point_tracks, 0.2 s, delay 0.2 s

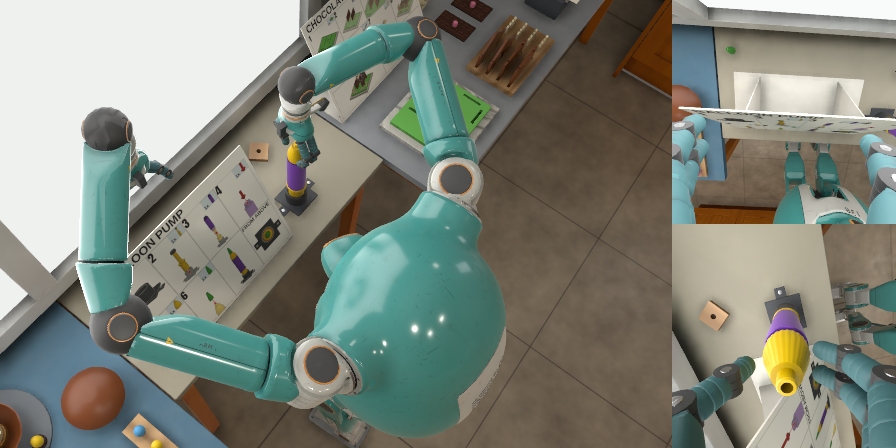R -92 -167 1445, -7 42 90, 65 71 -28, 49, tips 0 -33 145, 12 32 147, -12 32 147. L -367 -44 1205, -6 43 90, 60 -71 38, 126, tips 0 75 145, 12 -74 147, -12 -74 147. Base. Camera 1466, 6 -43 -90
0: (294.8, 118.3, 1.337)
1: (284.5, 138.5, 1.455)
2: (303.8, 159.1, 1.436)
3: (0.000, -0.033, 0.145)
4: (0.012, 0.032, 0.147)
5: (-0.012, 0.032, 0.147)
10: (123.8, 167.0, 1.096)
11: (166.0, 173.0, 1.232)
12: (110.2, 227.2, 1.177)
13: (0.000, 0.075, 0.145)
14: (0.012, -0.074, 0.147)
15: (-0.012, -0.074, 0.147)
base: (0.000, 0.000, 0.000)

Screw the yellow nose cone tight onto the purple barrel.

0: (295.2, 119.1, 1.337)
1: (278.9, 149.6, 1.443)
2: (309.8, 149.5, 1.448)
4: (0.012, 0.032, 0.146)
5: (-0.012, 0.032, 0.146)
10: (123.8, 167.0, 1.096)
11: (166.0, 173.0, 1.232)
12: (110.3, 227.2, 1.177)
